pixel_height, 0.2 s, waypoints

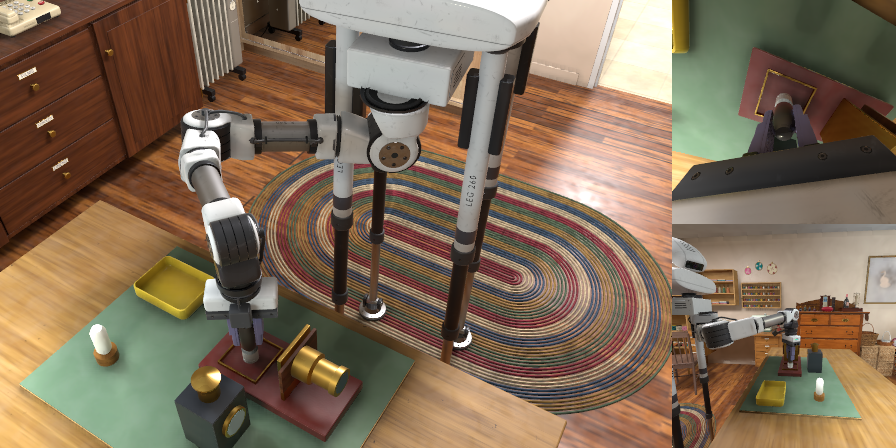R -149 854 664, 0 100 0, 100 0 5, 26. Base. Camera 946, 0 67 74, 100 0 0

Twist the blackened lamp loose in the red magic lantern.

R247336090501526500515 B500500500
